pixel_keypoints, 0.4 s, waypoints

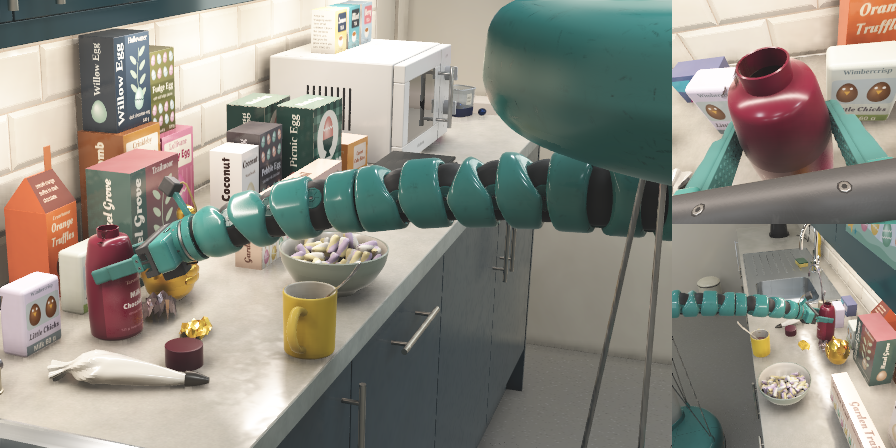R -336 63 1628, -91 30 28, 19 -31 93, 72. Camera 642, 2 -96 -29

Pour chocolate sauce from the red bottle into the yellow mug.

R347526501266576503288548500
